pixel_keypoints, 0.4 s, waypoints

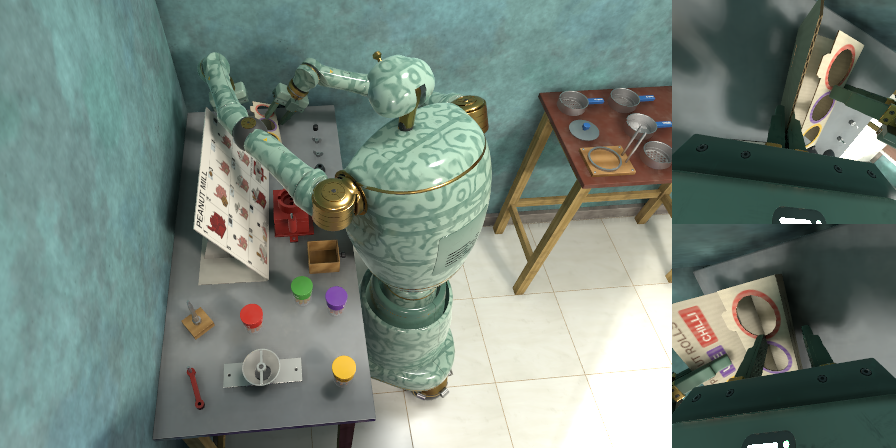R -204 -359 1751, -59 55 59, 79 22 58, 49. L -310 -342 1680, 22 53 82, 95 -29 -7, 2. Base. Camera 1259, 1 -59 -81

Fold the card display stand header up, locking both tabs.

R452305501425338503441348499 L390301500409339500400344500 B500500500
